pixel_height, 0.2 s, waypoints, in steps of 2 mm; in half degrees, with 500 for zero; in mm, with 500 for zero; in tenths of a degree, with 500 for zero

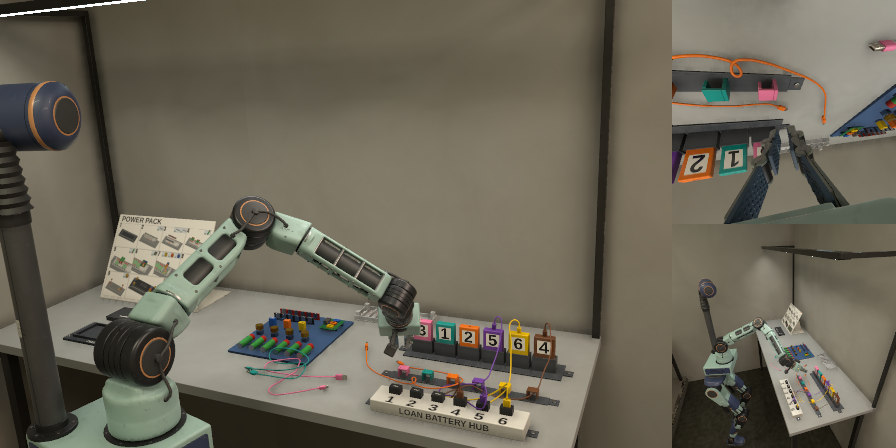R 121 721 1539, 7 70 71, -100 1 9, 15. Base. Camera 1644, -2 26 97, 100 6 0

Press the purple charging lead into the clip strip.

R403335471492494501500 B500500500
